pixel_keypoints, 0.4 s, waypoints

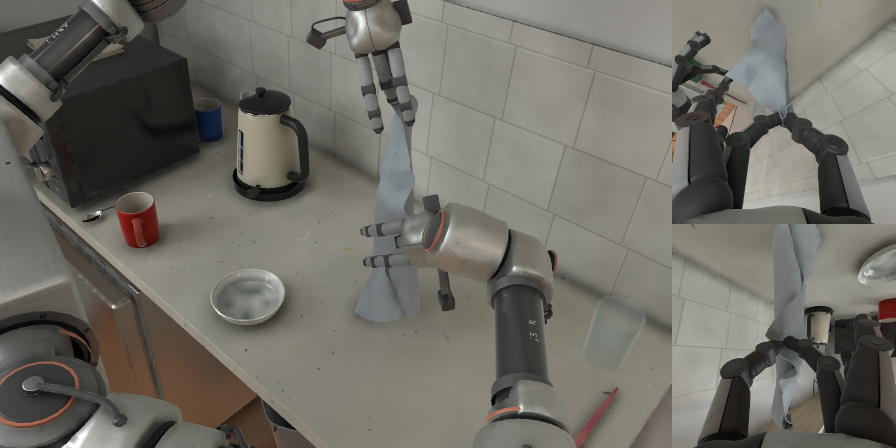R 126 17 934, -8 -1 100, -98 21 -8, 0, tips 0 -9 146, 23 83 143, 0 7 148, -23 77 145. L 88 -200 934, 32 71 62, 10 -68 73, 0, tips 0 8 145, 23 -78 145, 0 -8 147, -23 -77 145. Base. Camera 857, 1 -79 -61

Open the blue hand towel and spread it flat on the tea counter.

R646466474636474476621481478t500535476i500500500m500451458r500500500 L539191517565284523567294524t500467477i500500500m500547461r500499500 B500500500
